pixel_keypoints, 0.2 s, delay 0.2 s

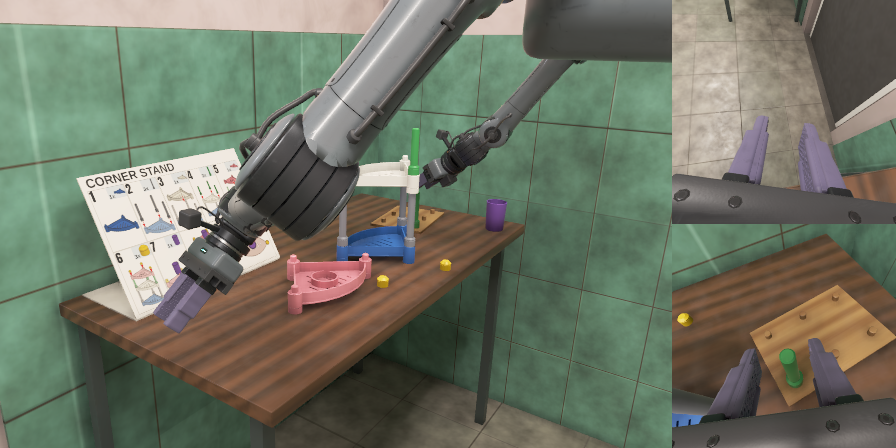R 242 -112 1592, -50 38 78, 78 -19 60, 48. L -248 139 839, -58 79 -20, -61 -25 75, 32. Base. Camera 1245, 1 -95 -31

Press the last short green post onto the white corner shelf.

R610416505574447505590441504 L384541501 B500500500
